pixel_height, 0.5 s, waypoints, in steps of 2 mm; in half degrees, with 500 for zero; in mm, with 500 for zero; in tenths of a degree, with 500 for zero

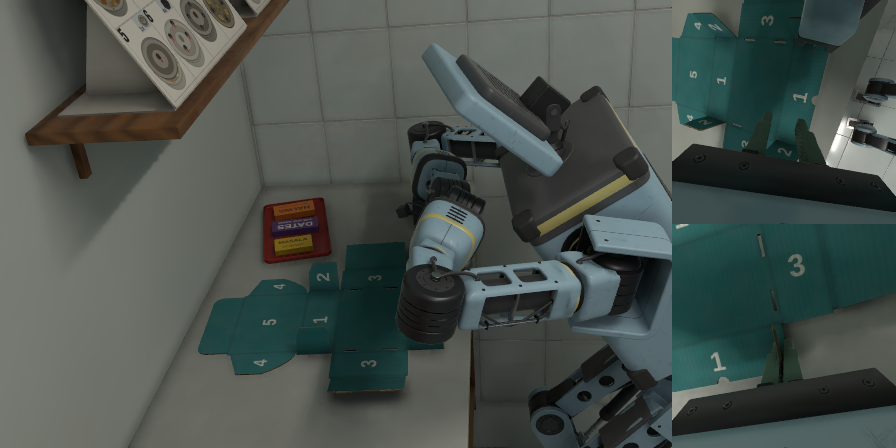R 79 1007 1553, -34 94 3, 8 0 100, 2. L 80 921 1397, -34 90 29, 92 37 -9, 33. Base. Camera 1862, -6 48 87, 99 11 0

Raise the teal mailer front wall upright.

R416270431497500463498 L426279471500500500500 B500500500
